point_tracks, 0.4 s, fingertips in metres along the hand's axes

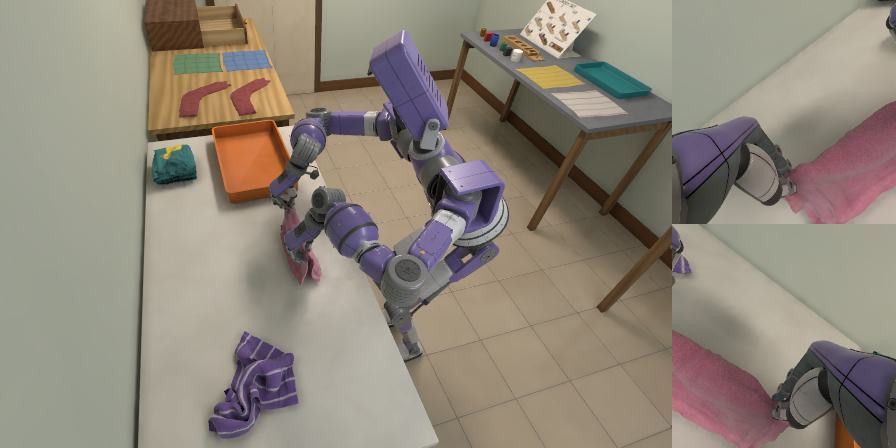R -161 -55 1323, 11 66 74, -95 30 -12, 0, tips 15 35 125, 21 50 125, 4 49 125, -13 47 122. L -99 89 1185, 12 66 74, 95 -30 11, 0, tips 16 -35 124, 22 -49 125, 8 -50 126, -12 -47 122. Base. Camera 1034, 5 -70 -71
0: (278.4, 179.4, 1.234)
1: (289.3, 205.4, 1.324)
2: (283.4, 207.1, 1.322)
3 thumb: (0.015, 0.035, 0.125)
4 index: (0.021, 0.050, 0.125)
5 middle: (0.004, 0.049, 0.125)
6 ring: (-0.013, 0.047, 0.122)
10: (293.5, 226.5, 1.096)
11: (304.8, 251.9, 1.186)
12: (298.3, 254.0, 1.184)
13 thumb: (0.016, -0.035, 0.124)
14 index: (0.022, -0.049, 0.125)
15 middle: (0.008, -0.050, 0.126)
16 ring: (-0.012, -0.047, 0.122)
base: (0.000, 0.000, 0.000)

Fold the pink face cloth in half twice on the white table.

0: (280.8, 173.5, 1.221)
1: (294.4, 199.1, 1.311)
2: (288.6, 201.1, 1.310)
3 thumb: (0.019, 0.070, 0.108)
4 index: (0.019, 0.027, 0.114)
5 middle: (0.005, 0.040, 0.120)
6 ring: (-0.013, 0.048, 0.122)
10: (296.0, 220.8, 1.083)
11: (310.2, 245.7, 1.173)
12: (303.8, 248.1, 1.172)
13 thumb: (0.019, -0.070, 0.108)
14 index: (0.018, -0.028, 0.115)
15 middle: (0.005, -0.038, 0.119)
16 ring: (-0.012, -0.048, 0.122)
